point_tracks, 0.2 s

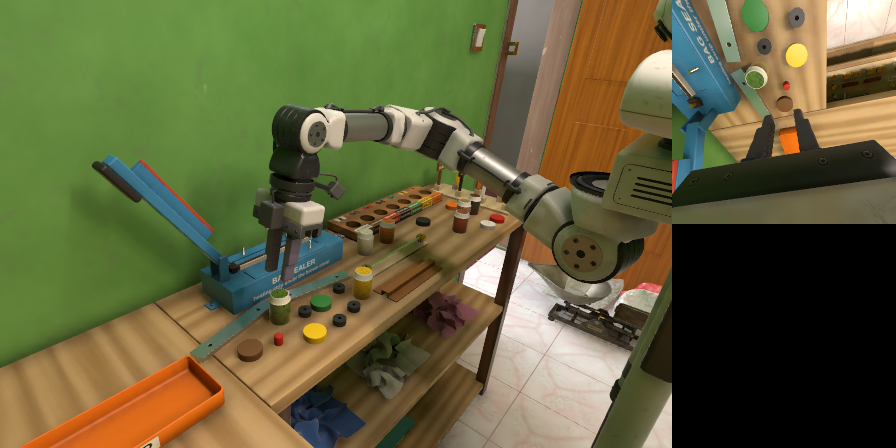R -91 72 671, -18 94 29, 74 32 -59, 28. Base. Camera 495, 4 -91 -42
0: (289.2, 196.3, 0.636)
1: (269.1, 261.6, 0.686)
2: (288.5, 273.0, 0.657)
base: (0.000, 0.000, 0.000)

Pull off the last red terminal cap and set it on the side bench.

0: (293.8, 182.7, 0.673)
1: (276.3, 245.3, 0.725)
2: (294.9, 255.4, 0.697)
